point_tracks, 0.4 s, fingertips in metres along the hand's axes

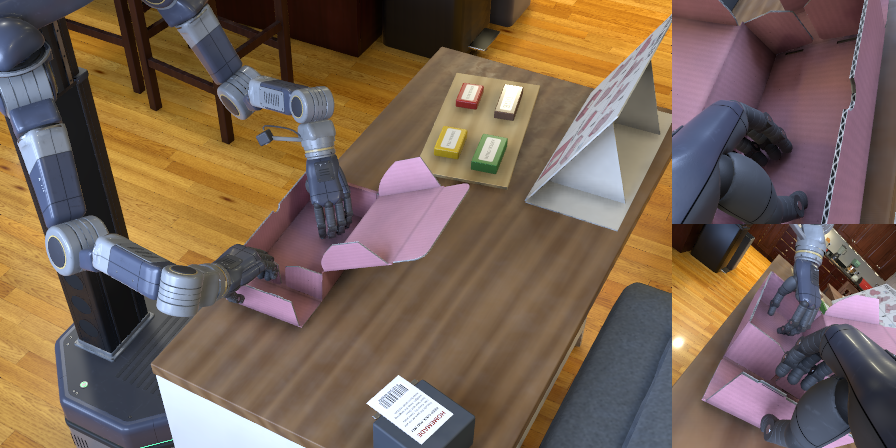R -159 108 1734, 22 49 84, 46 -81 35, 40, tips 15 20 124, 21 74 125, 4 75 125, -13 75 122, -27 77 109. L -27 -1 1927, 5 73 68, -21 -65 73, 40, tips 15 -19 124, 21 -74 125, 5 -75 125, -12 -75 122, -27 -77 109. Base. Camera 1320, -4 -73 -68
0: (225.2, 252.3, 1.632)
1: (237.9, 297.5, 1.723)
2: (254.4, 269.6, 1.744)
3 thumb: (0.015, 0.020, 0.124)
4 index: (0.021, 0.074, 0.125)
5 middle: (0.004, 0.075, 0.125)
6 ring: (-0.013, 0.075, 0.122)
7 little: (-0.027, 0.077, 0.109)
10: (317.9, 175.9, 1.845)
11: (318.4, 212.6, 1.949)
12: (324.6, 232.4, 1.905)
13 thumb: (0.015, -0.019, 0.124)
14 index: (0.021, -0.074, 0.125)
15 middle: (0.005, -0.075, 0.125)
16 ring: (-0.012, -0.075, 0.122)
17 little: (-0.027, -0.077, 0.109)
base: (0.000, 0.000, 0.000)

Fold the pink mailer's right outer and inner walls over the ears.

0: (223.7, 257.3, 1.631)
1: (232.1, 307.3, 1.714)
2: (250.0, 280.4, 1.741)
4 index: (0.021, 0.074, 0.126)
6 ring: (-0.013, 0.076, 0.122)
10: (318.3, 183.0, 1.856)
11: (318.4, 217.6, 1.961)
12: (324.8, 238.7, 1.916)
13 thumb: (0.016, -0.022, 0.124)
14 index: (0.021, -0.084, 0.127)
15 middle: (0.004, -0.075, 0.125)
